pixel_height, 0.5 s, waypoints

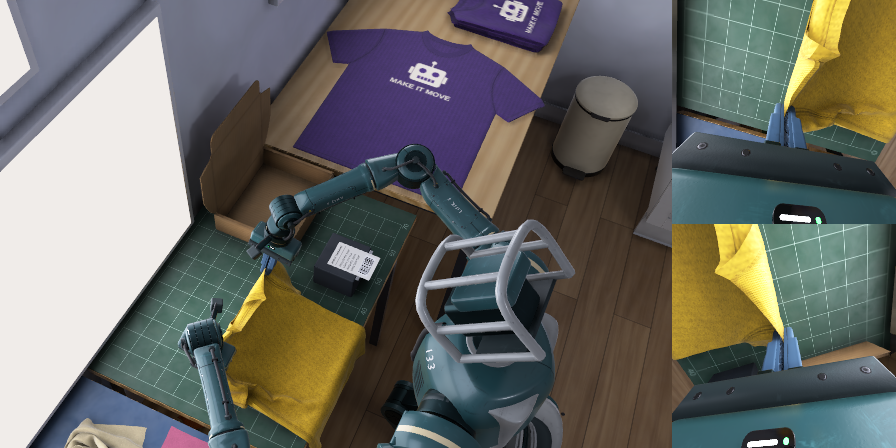R -81 1453 973, -21 98 -7, -89 -16 43, 3. L -191 1447 732, -5 96 28, 92 15 -37, 3. Base. Camera 1579, 5 79 61, 100 -6 0

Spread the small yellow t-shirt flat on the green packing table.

R266267126500500500497 L209356132500500500503 B526500500
